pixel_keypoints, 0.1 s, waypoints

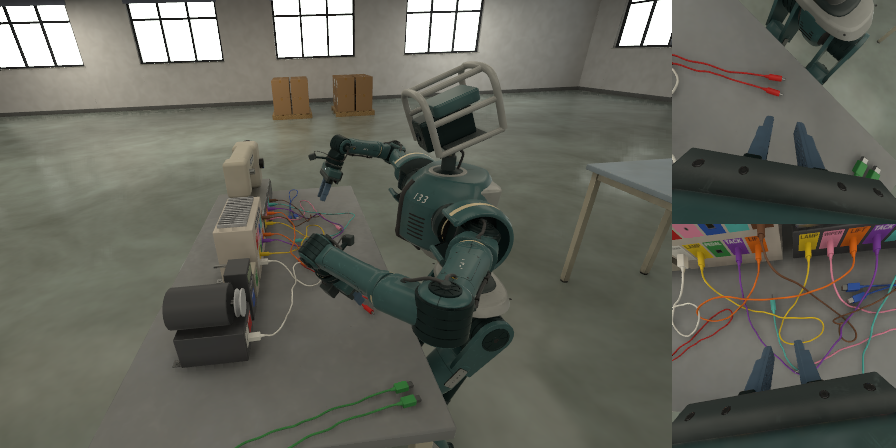R -54 -108 1344, -34 88 32, -27 -42 86, 29. L 46 183 882, 42 60 68, 65 32 -69, 30. Base. Camera 672, -3 -89 -45

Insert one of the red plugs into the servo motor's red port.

R496414500487460500484454500 L491556567520608529515590538 B500500500
